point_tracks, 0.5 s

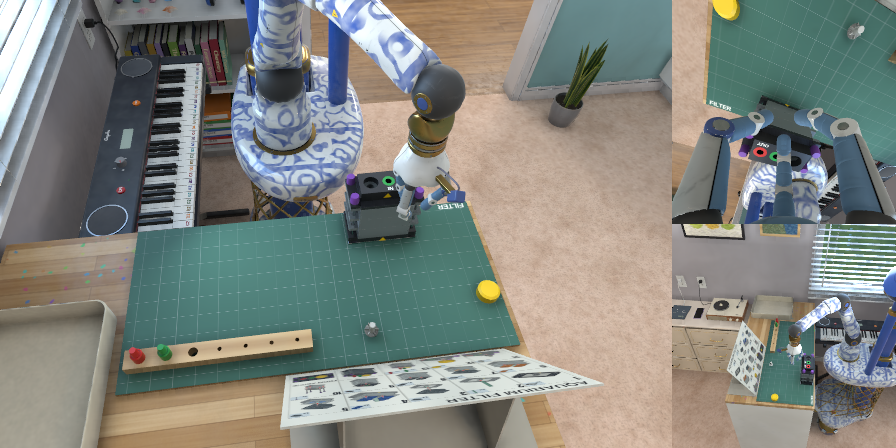R 141 -37 860, -1 59 81, -100 -1 0, 29, tips 0 -23 146, 19 11 146, -20 11 146. Base. Camera 873, 2 -59 -81
0: (422.2, 156.8, 0.763)
1: (425.2, 202.8, 0.860)
2: (398.4, 202.4, 0.860)
3: (0.000, -0.023, 0.146)
4: (0.019, 0.011, 0.146)
5: (-0.020, 0.011, 0.146)
base: (0.000, 0.000, 0.000)

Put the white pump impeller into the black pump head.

0: (391.9, 241.0, 0.731)
1: (398.3, 279.5, 0.828)
2: (370.0, 279.4, 0.827)
3: (0.000, -0.022, 0.146)
4: (0.019, 0.011, 0.147)
